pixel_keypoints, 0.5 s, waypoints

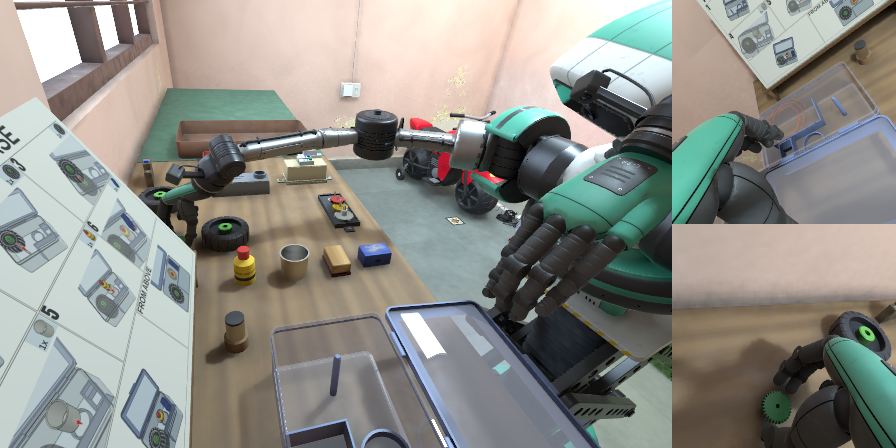R -334 28 736, -16 92 34, -89 -29 35, 38, tips 15 20 125, 24 74 126, 6 73 125, -10 40 66, -22 39 59. L 208 56 354, -7 85 52, 92 -15 37, 96, tips 15 12 123, 21 -106 124, 4 -106 125, -13 -107 122, -28 -104 102. Base. Camera 452, 8 -85 -52

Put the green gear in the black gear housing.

R343438503351524505335514500t500506500i500495500m500495500r500500499l500501500 L755415500 B500500500
